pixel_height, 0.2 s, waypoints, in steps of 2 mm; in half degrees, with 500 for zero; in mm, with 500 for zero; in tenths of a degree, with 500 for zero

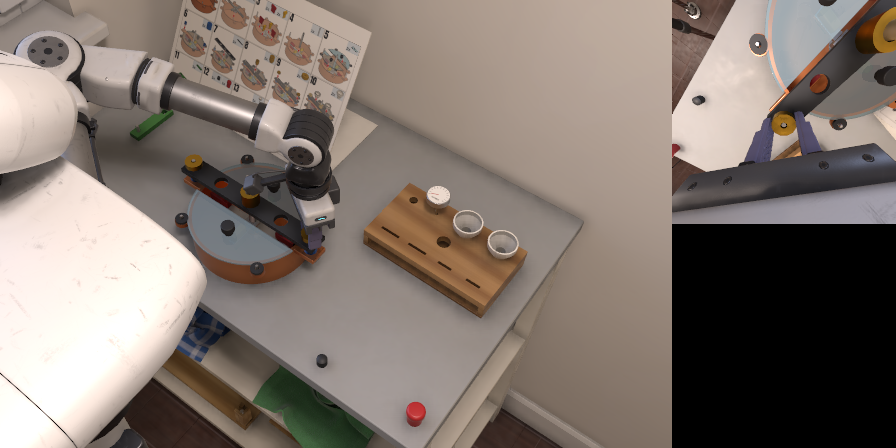R -35 1017 758, 0 100 0, -32 0 95, 30. Base. Camera 1949, 0 80 61, 100 -1 0

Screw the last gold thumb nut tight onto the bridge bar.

R309232466500562500470
